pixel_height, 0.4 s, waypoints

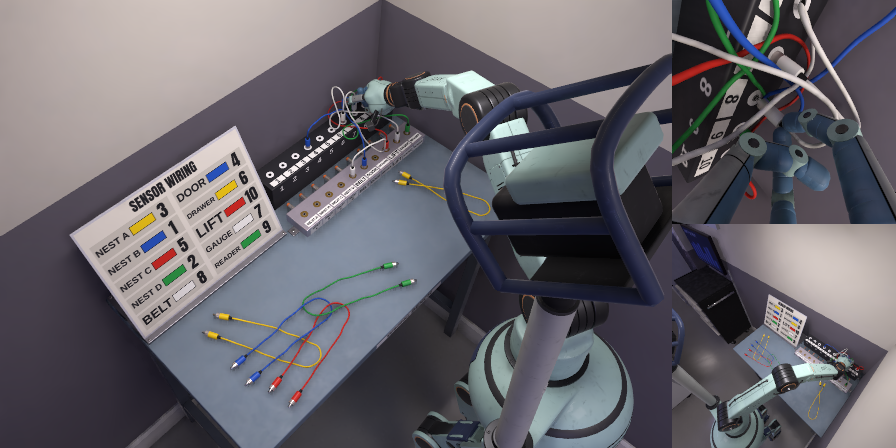R 61 1107 1245, -58 62 53, -43 -79 44, 14, tips 0 28 101, 7 3 143, -9 3 144. Base. Camera 1240, 0 80 60, 100 0 0

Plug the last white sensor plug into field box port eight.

R355103124500500500486t500500500i488499494m511500495
